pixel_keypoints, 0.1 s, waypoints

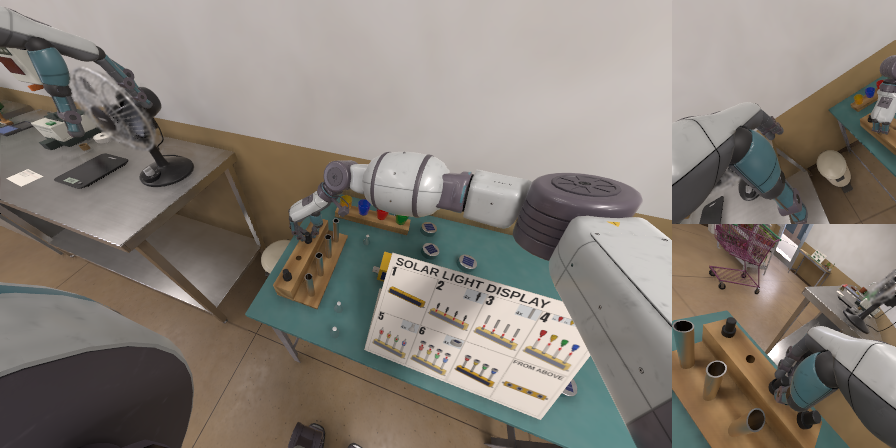R -96 33 757, 0 66 75, -100 1 -1, 9, tips 21 41 154, 34 74 155, 9 68 154. L -462 -229 460, 0 66 75, -35 71 -62, 119, tips 21 14 152, 30 -130 154, 6 -130 154. Base. Camera 691, 0 -66 -75

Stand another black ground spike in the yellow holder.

R467475498473513498468513499t501513496i499494498m500497498 L222220502240354501305314501 B500500500
